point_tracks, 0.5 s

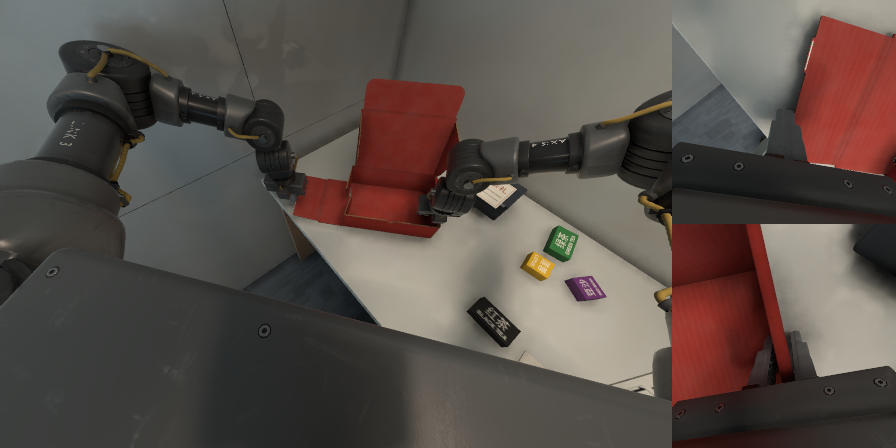R 296 -36 692, 19 13 97, 98 8 -21, 18. L -137 -83 722, 3 36 93, 99 14 -8, 0. Base. Camera 604, 0 -51 -86
0: (441.2, 203.0, 0.575)
1: (424.4, 211.0, 0.696)
2: (437.3, 211.9, 0.688)
10: (283.4, 176.7, 0.610)
11: (295.5, 197.6, 0.721)
12: (289.5, 196.8, 0.723)
base: (0.000, 0.000, 0.000)

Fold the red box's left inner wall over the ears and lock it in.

0: (438.9, 204.6, 0.580)
1: (423.7, 211.4, 0.700)
2: (435.5, 212.1, 0.693)
10: (287.3, 166.9, 0.576)
11: (302.3, 190.6, 0.685)
12: (296.0, 190.1, 0.688)
base: (0.000, 0.000, 0.001)
